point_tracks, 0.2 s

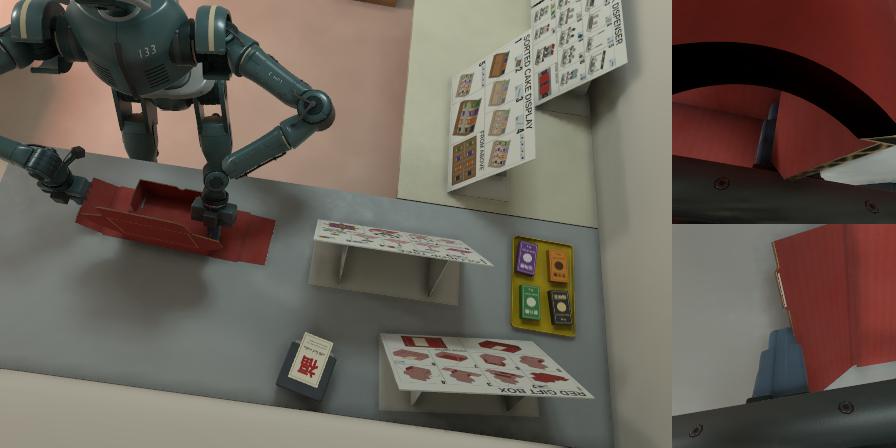R -697 -65 1324, -8 35 93, 98 19 1, 0. L -338 46 1340, -17 80 57, 98 20 1, 2. Base. Camera 1313, 8 -35 -93
0: (59.8, 180.0, 1.212)
1: (75.8, 198.5, 1.324)
2: (83.1, 199.9, 1.324)
10: (213.7, 203.7, 1.271)
11: (216.5, 240.4, 1.340)
12: (208.7, 238.8, 1.340)
base: (0.000, 0.000, 0.000)

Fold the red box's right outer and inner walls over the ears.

0: (67.4, 177.1, 1.179)
1: (83.3, 196.3, 1.291)
2: (90.7, 197.8, 1.291)
10: (214.5, 204.5, 1.279)
11: (216.6, 241.0, 1.347)
12: (209.5, 239.5, 1.346)
